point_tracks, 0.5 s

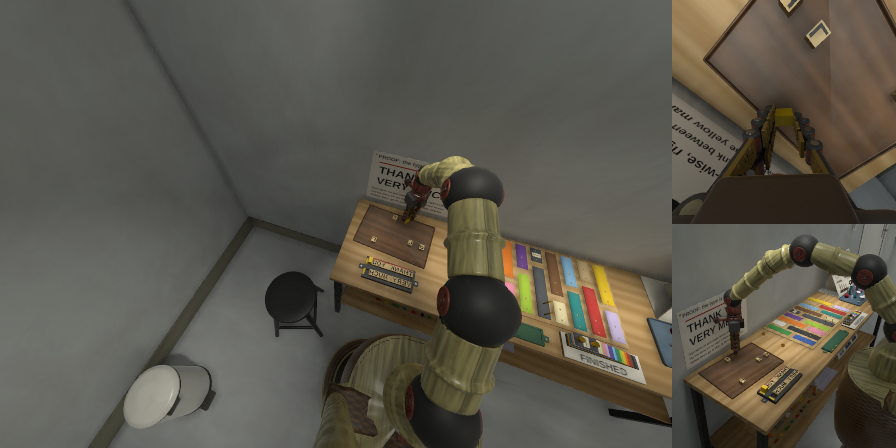R 349 -35 1090, 1 54 84, -91 36 -22, 25. Base. Camera 959, 0 -54 -84
0: (413.9, 200.5, 0.988)
1: (410.6, 214.2, 1.095)
2: (402.9, 217.4, 1.085)
base: (0.000, 0.000, 0.000)

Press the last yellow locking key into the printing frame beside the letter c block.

0: (408.1, 205.8, 0.925)
1: (403.8, 219.7, 1.031)
2: (398.0, 223.5, 1.020)
